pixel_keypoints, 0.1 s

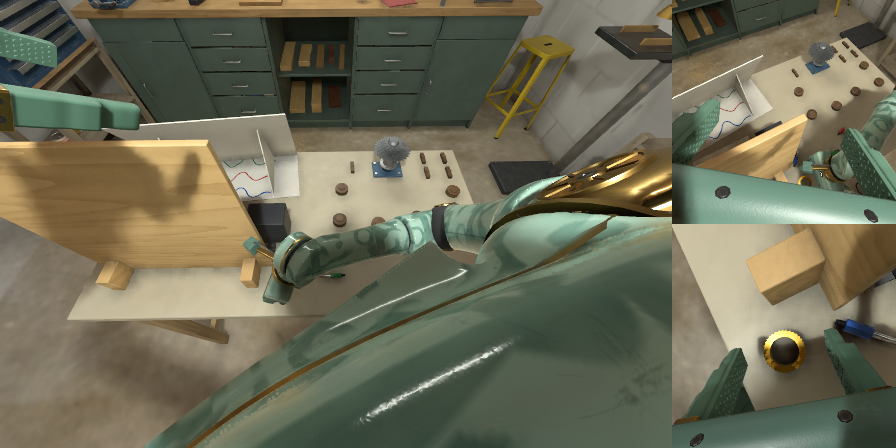R -147 140 580, -43 39 82, 22 -83 51, 71. L -227 -124 212, 38 -27 88, 80 57 -18, 110. Base. Camera 620, 0 -53 -85

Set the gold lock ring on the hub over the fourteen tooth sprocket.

R452573519432617517445564515 L061185502 B500500500
